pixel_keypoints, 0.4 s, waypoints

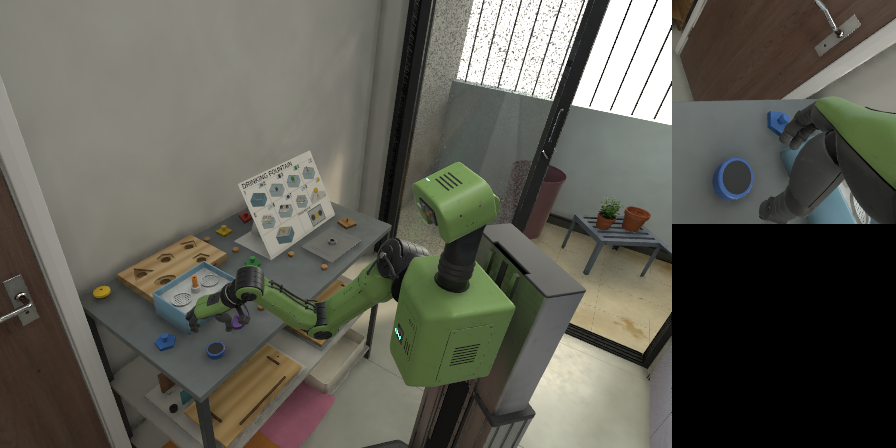R -337 282 1125, -12 69 71, -99 -8 -9, 70, tips 15 4 124, 23 89 125, 6 89 125, -10 40 66. Base. Camera 1791, 7 -84 -53

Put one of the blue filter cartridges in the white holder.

R373628494393666493362665492i500500500m500500500r500500499 B500500500
